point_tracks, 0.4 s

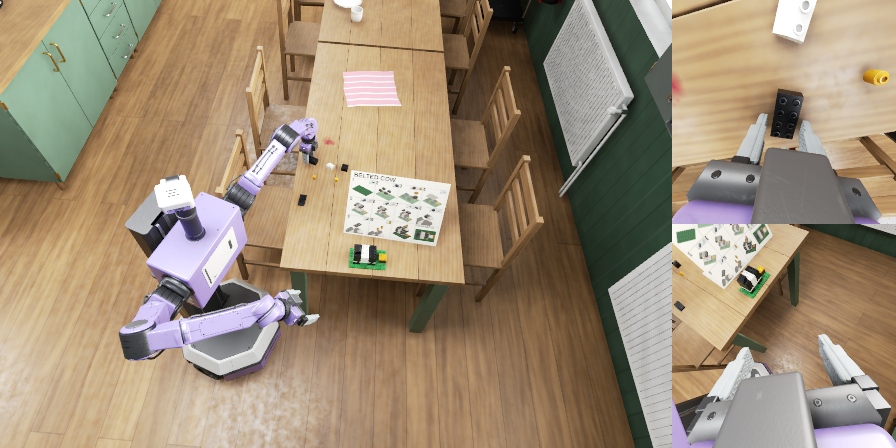R -101 268 1421, 48 10 87, 61 68 -41, 94. L -138 -337 2194, -4 55 83, -46 73 -50, 46. Base. Camera 2431, 4 -55 -84
0: (282.3, 307.9, 1.316)
1: (293.9, 292.2, 1.444)
2: (314.2, 318.6, 1.398)
10: (307.3, 139.2, 2.094)
11: (304.3, 160.5, 2.178)
12: (310.8, 151.9, 2.211)
base: (0.000, 0.000, 0.000)

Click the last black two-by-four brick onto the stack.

0: (282.4, 307.9, 1.316)
1: (293.9, 292.3, 1.444)
2: (314.3, 318.7, 1.397)
10: (307.2, 139.9, 2.098)
11: (304.3, 161.1, 2.181)
12: (310.8, 152.5, 2.215)
